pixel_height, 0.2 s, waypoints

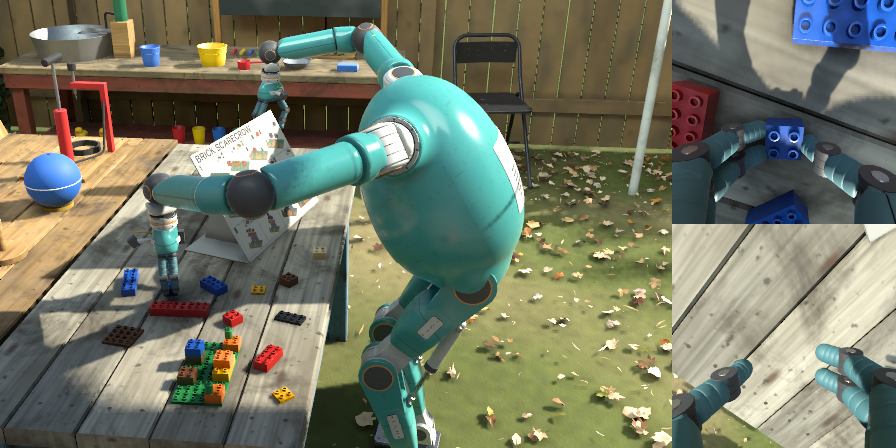R -203 737 2276, -1 100 0, -76 -1 -65, 54, tips 0 -36 146, 12 35 147, -12 35 146. L -380 863 1489, 1 100 -4, -20 4 98, 27, tips 0 22 145, 12 -22 146, -12 -22 146. Base. Camera 887, 0 43 90, 100 0 0

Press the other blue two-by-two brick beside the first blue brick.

R271125150500500500499t500500500i500500500m500500500 L170283024500500500484t500475488i500520492m500520492
